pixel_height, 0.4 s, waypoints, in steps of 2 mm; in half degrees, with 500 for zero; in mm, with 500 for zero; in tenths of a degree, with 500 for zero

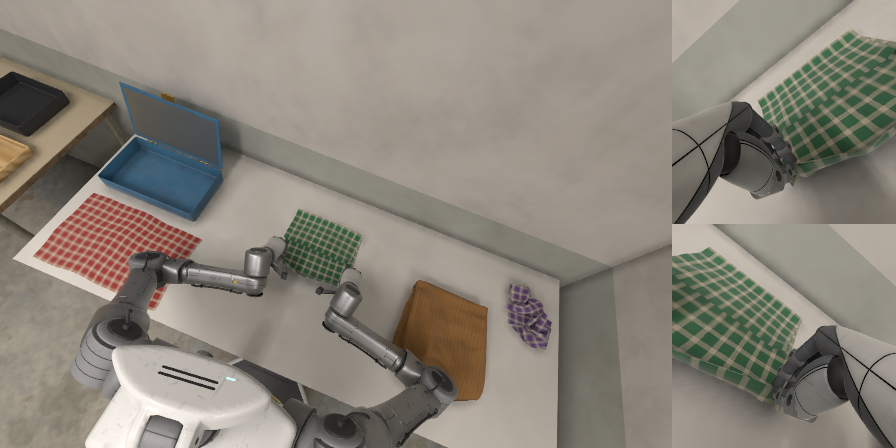R 182 1131 356, 0 100 0, 36 0 93, 0, tips 19 49 131, 24 62 135, 6 60 134, -11 57 131. L -58 1131 449, 0 100 0, -36 0 -93, 0, tips 18 -48 132, 25 -62 135, 6 -59 134, -11 -56 132. Base. Camera 1982, 12 87 47, 99 -14 0

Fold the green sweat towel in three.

R344280432499500500500t500509496i499489497m500497499r500499500 L280253432499500501501t500488495i498511496m500503499r500500500 B500500500
